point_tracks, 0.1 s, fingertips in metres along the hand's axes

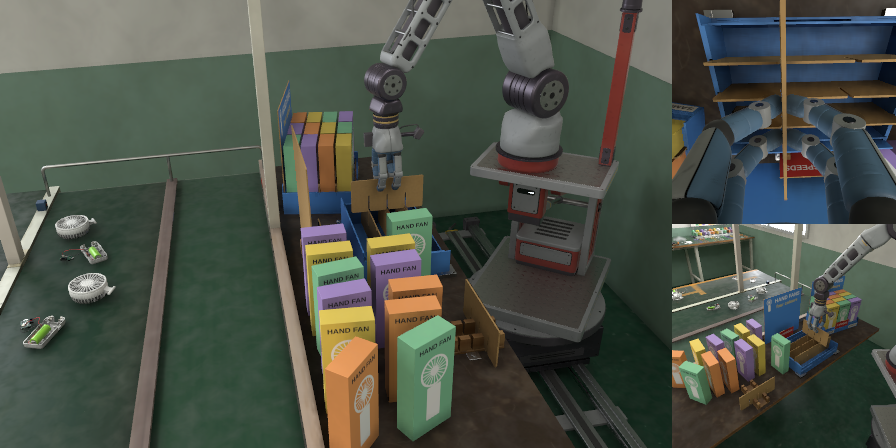R 124 -97 1607, 5 90 44, 17 43 -89, 0, tips 18 -7 146, 18 7 146, -18 7 145, -18 -7 146. Base. Camera 834, -4 -88 -47
0: (385.1, 136.1, 1.554)
1: (384.9, 181.6, 1.615)
2: (386.9, 184.7, 1.598)
3 thumb: (0.018, -0.007, 0.146)
4 index: (0.018, 0.007, 0.146)
5 middle: (-0.018, 0.007, 0.145)
6 ring: (-0.018, -0.007, 0.146)
base: (0.000, 0.000, 0.000)

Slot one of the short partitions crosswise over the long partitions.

0: (385.1, 142.5, 1.561)
1: (384.9, 187.5, 1.623)
2: (386.9, 190.7, 1.605)
3 thumb: (0.018, 0.006, 0.140)
4 index: (0.018, -0.009, 0.138)
5 middle: (-0.018, -0.009, 0.138)
6 ring: (-0.018, 0.011, 0.137)
